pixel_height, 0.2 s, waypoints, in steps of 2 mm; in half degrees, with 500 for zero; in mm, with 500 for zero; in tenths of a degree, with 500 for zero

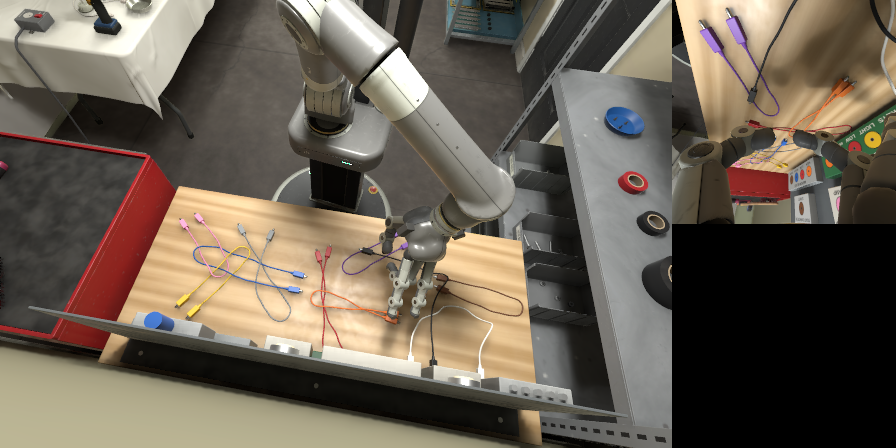R 141 706 275, -44 90 -7, 16 -1 -99, 21, tips 0 -23 158, 30 125 156, 0 21 160, -30 124 157. Base. Camera 1666, 3 89 46, 100 -3 0

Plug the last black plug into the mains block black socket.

R379248465499526499501t500500500i500501499m500500500r500500499 B500500500
